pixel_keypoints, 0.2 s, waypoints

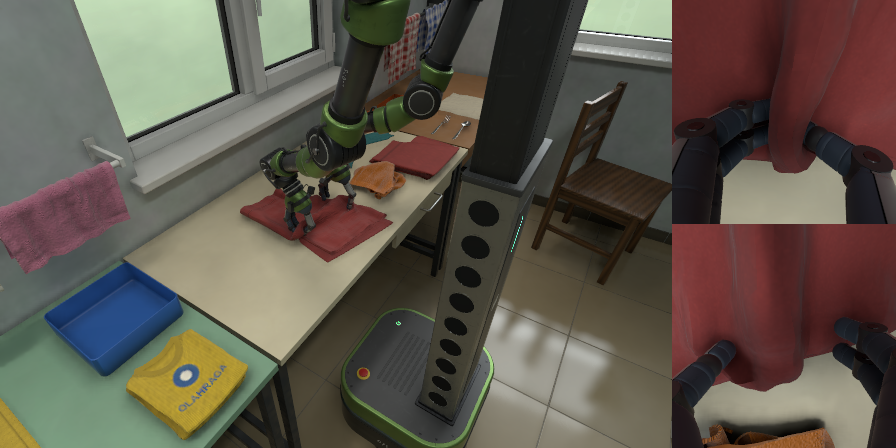R 4 -82 1394, -2 76 65, -82 -38 43, 80, tips 0 -49 145, 12 48 147, -12 48 147. L -111 22 1286, 2 78 63, 82 34 -46, 5, tips 0 10 142, 12 -12 144, -12 -12 144. Base. Camera 979, -3 -78 -62

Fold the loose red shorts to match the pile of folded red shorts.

R504422498516475497490458499t500500500m500500500 L461464501467512502462509498t500482491i500515494m500515494 B500500500
